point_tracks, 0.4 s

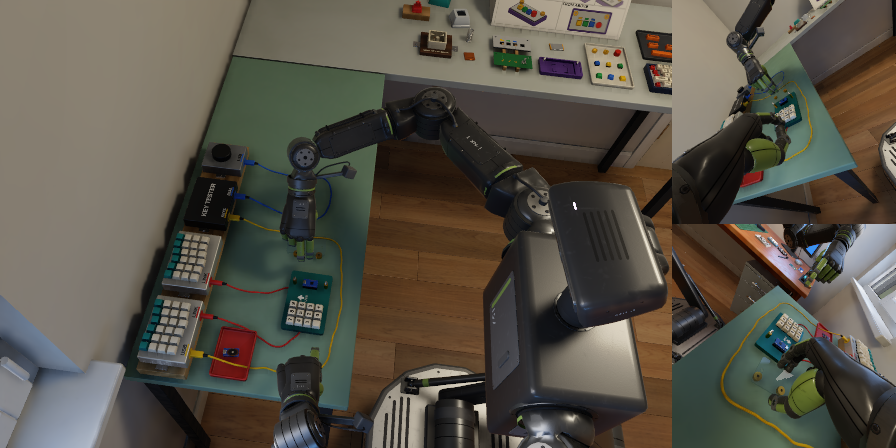R -68 48 1269, -3 57 82, -7 82 -57, 41, tips 15 18 125, 24 74 126, 7 74 125, -10 41 60, -21 40 54. L -53 309 1053, -5 41 91, 4 91 -41, 0, tips 33 -78 94, 29 -110 121, 6 -40 64, -10 -38 59, -22 -38 55. Base. Camera 1140, 4 -55 -84
0: (305.0, 213.6, 1.171)
1: (307.1, 232.9, 1.287)
2: (304.5, 255.0, 1.252)
3: (0.015, 0.018, 0.125)
4: (0.024, 0.074, 0.126)
5: (0.007, 0.074, 0.125)
6: (-0.010, 0.041, 0.060)
7: (-0.021, 0.040, 0.054)
10: (307.4, 373.0, 0.944)
11: (307.6, 388.6, 1.048)
12: (307.4, 377.9, 1.057)
13: (0.033, -0.078, 0.094)
14: (0.029, -0.110, 0.121)
15: (0.006, -0.040, 0.064)
16: (-0.010, -0.038, 0.059)
17: (-0.022, -0.038, 0.055)
base: (0.000, 0.000, 0.000)

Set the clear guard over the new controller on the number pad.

0: (306.9, 228.3, 1.139)
1: (309.0, 249.6, 1.251)
2: (306.3, 266.8, 1.224)
3: (0.015, 0.021, 0.124)
4: (0.024, 0.072, 0.125)
5: (0.007, 0.072, 0.125)
6: (-0.010, 0.041, 0.062)
7: (-0.021, 0.040, 0.057)
10: (307.6, 373.0, 0.943)
11: (307.6, 388.6, 1.048)
12: (307.5, 377.9, 1.057)
13: (0.033, -0.079, 0.094)
17: (-0.022, -0.038, 0.054)
